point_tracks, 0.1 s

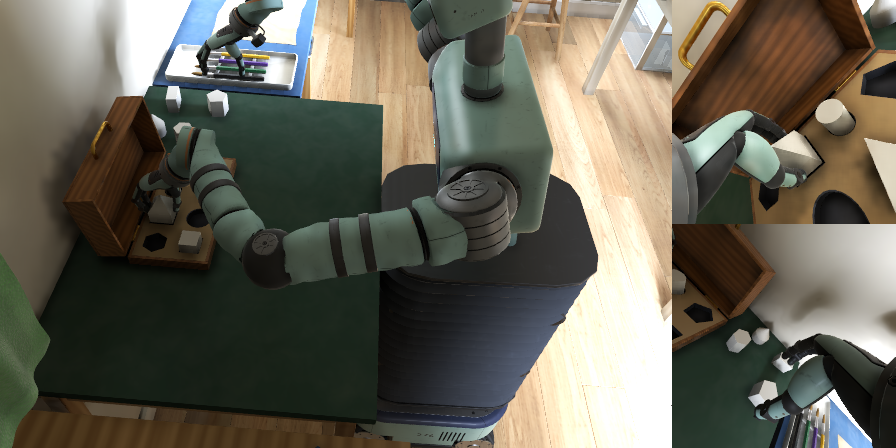R -255 -346 1279, -5 65 76, -100 -7 0, 70, tips 13 -2 104, 17 81 105, 4 80 105. L -355 -36 1150, -5 65 76, 100 8 0, 41, tips 12 -11 104, 17 -65 105, 3 -65 105. Base. Camera 1728, 5 -65 -76
0: (216.3, 21.4, 1.187)
1: (242.2, 71.4, 1.279)
2: (202.5, 68.6, 1.279)
3: (0.013, -0.002, 0.104)
4: (0.017, 0.081, 0.105)
5: (0.004, 0.080, 0.105)
10: (149.0, 162.1, 1.059)
11: (175.5, 206.6, 1.150)
12: (145.5, 204.1, 1.150)
13: (0.012, -0.011, 0.104)
14: (0.017, -0.065, 0.105)
15: (0.003, -0.065, 0.105)
base: (0.000, 0.000, 0.000)

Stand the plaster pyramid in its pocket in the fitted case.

0: (216.3, 21.3, 1.187)
1: (242.1, 71.4, 1.279)
2: (202.5, 68.6, 1.278)
3: (0.013, -0.001, 0.104)
5: (0.004, 0.081, 0.105)
10: (149.4, 163.8, 1.061)
11: (172.2, 207.8, 1.152)
12: (149.6, 205.9, 1.152)
13: (0.014, -0.026, 0.102)
14: (0.017, -0.055, 0.104)
15: (0.003, -0.060, 0.104)
